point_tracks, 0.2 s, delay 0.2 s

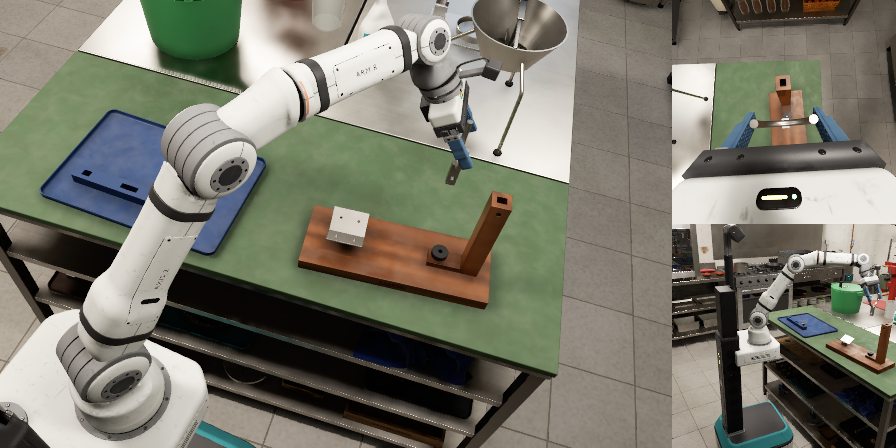R 230 -140 1047, 45 62 64, -21 77 -60, 82. Base. Camera 1124, 10 -59 -80
0: (443.5, 90.4, 0.970)
1: (468.8, 123.0, 1.077)
2: (464.2, 163.5, 1.016)
base: (0.000, 0.000, 0.000)

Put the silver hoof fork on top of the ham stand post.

0: (490.2, 103.1, 0.968)
1: (511.0, 136.0, 1.073)
2: (509.3, 173.5, 1.017)
